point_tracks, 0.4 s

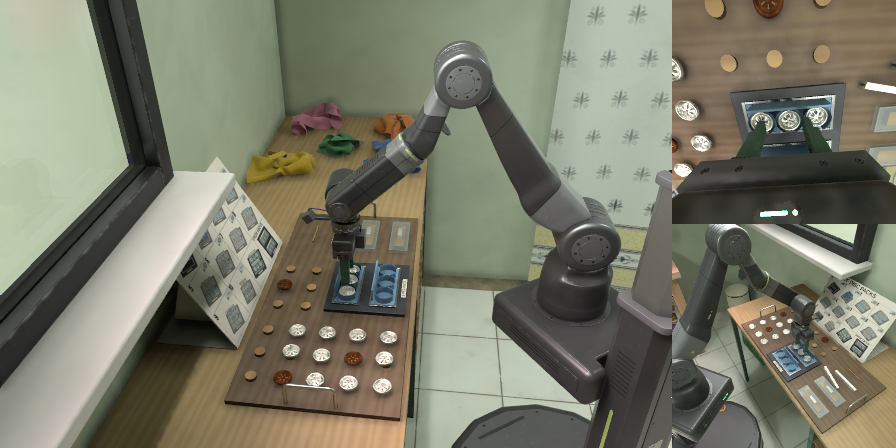R 27 112 1442, 5 84 54, 16 -54 83, 52. Base. Camera 938, -5 -84 -53
0: (344.6, 227.8, 1.378)
1: (344.2, 278.9, 1.412)
2: (348.6, 260.9, 1.472)
base: (0.000, 0.000, 0.000)

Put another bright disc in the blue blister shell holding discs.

0: (321.1, 241.7, 1.313)
1: (321.4, 294.9, 1.347)
2: (326.8, 275.4, 1.407)
